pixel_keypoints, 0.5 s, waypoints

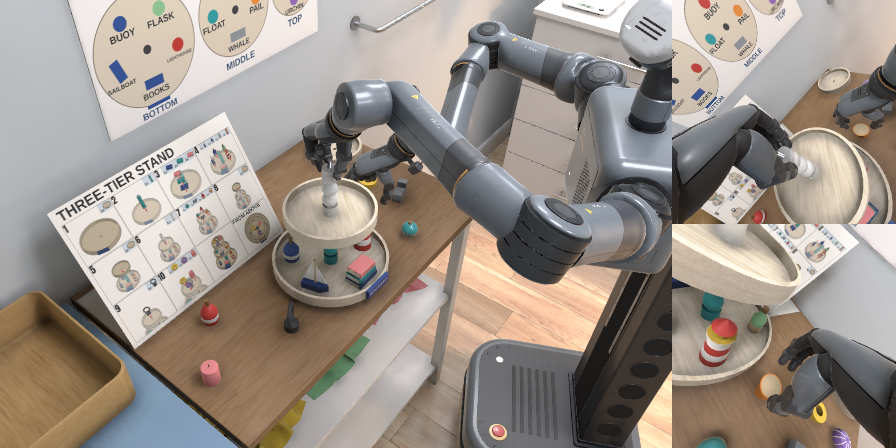R 76 -62 1393, 0 73 68, -98 -14 16, 49, tips 17 14 124, 26 79 125, 6 80 124, -13 40 67. L -10 -107 1152, -1 74 67, 59 55 -60, 22, tips 17 -26 123, 25 -64 124, 6 -65 124, -13 -41 58. Base. Camera 970, 0 -74 -68

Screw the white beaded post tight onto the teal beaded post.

R534396500548462500517455500t500500500i500500500r500500500 L493332497493425494494402502t500501500i500499500m500499500r500500500 B500500500
